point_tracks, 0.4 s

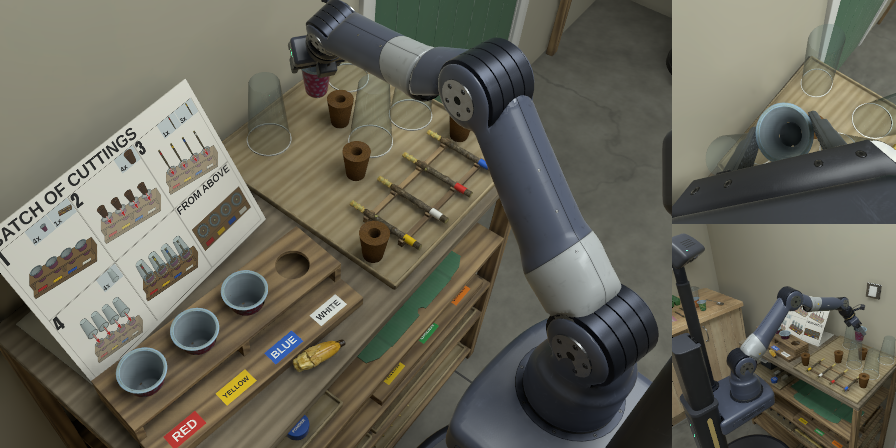R -38 -299 1451, -15 4 99, 97 -19 16, 70. Base. Camera 1139, 1 -61 -79
0: (323.5, 44.5, 1.332)
1: (291.0, 65.9, 1.444)
2: (338.1, 58.1, 1.458)
base: (0.000, 0.000, 0.000)

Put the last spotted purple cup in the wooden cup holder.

0: (333.3, 88.4, 1.265)
1: (299.1, 107.5, 1.376)
2: (347.3, 99.0, 1.390)
